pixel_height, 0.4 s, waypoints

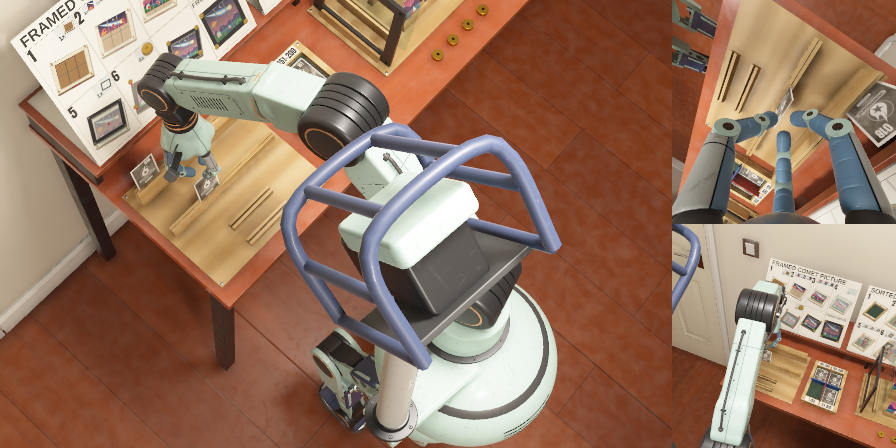R -93 1567 669, 18 97 -15, -73 23 64, 18, tips 0 -17 146, 15 8 146, -15 8 146. Base. Camera 1675, 9 94 34, 99 -10 0

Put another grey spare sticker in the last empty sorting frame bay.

R202174080500500500491t500505500i496498500m504498500 B500500500
